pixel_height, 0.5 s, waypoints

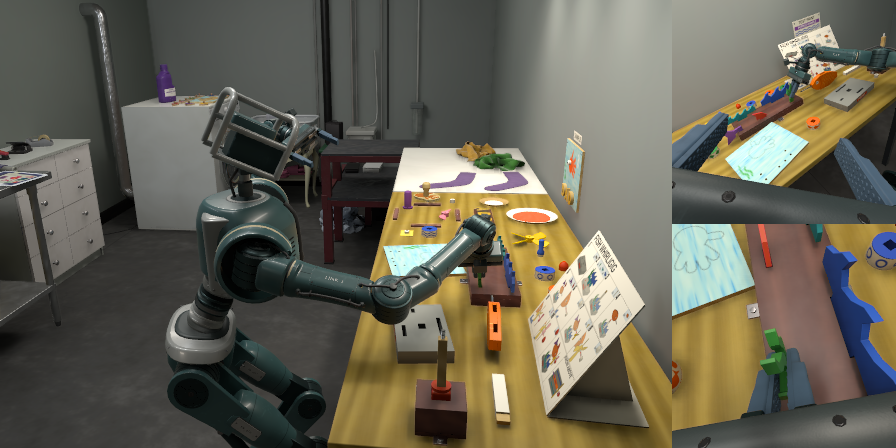R 364 634 1450, 17 79 59, 98 -9 -17, 8. L -52 368 1792, 75 27 -60, -65 44 -62, 110. Base. Camera 709, -1 32 95, 100 3 0

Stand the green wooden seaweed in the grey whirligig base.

R479270079499500502492 L321151341 B500500500
